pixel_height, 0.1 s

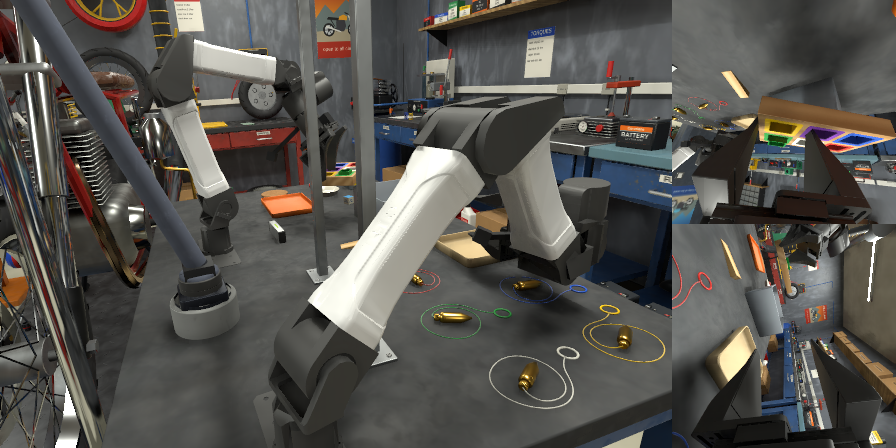R 238 241 700, -38 0 93, 1 -100 0, 66. L -35 208 987, 55 82 -16, 34 -4 94, 60. Camera 347, -2 33 95, 100 6 0

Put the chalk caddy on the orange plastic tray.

R475216105 L315173132499483500490
